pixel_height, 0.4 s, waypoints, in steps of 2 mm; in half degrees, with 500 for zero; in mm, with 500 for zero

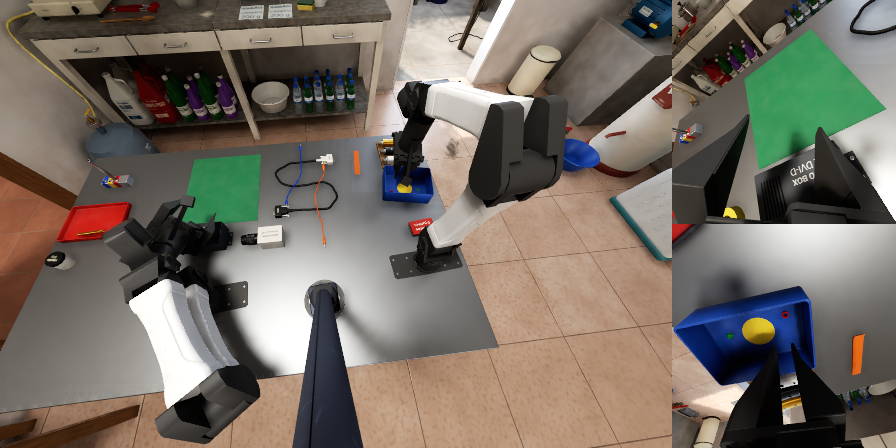R 193 547 451, -3 99 14, -100 -4 8, 17. L -364 516 317, -10 50 86, 73 62 -28, 75. Camera 1476, 0 89 46, 100 0 0

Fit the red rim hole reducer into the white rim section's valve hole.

R396175463492503497500
